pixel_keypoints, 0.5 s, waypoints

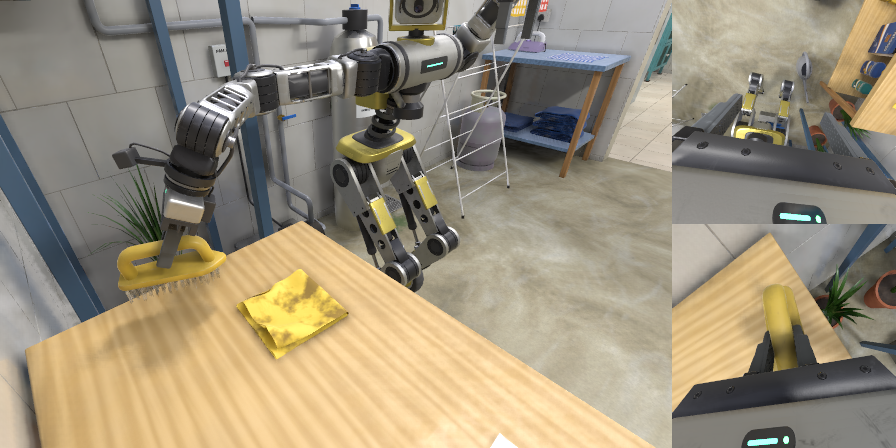R -269 47 563, -42 84 35, -35 -50 79, 26. L 380 -403 762, 3 84 54, -75 38 -54, 110. Camera 459, -3 -84 -54

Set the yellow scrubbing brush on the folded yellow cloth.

R456456446425555494429538475 L691127500
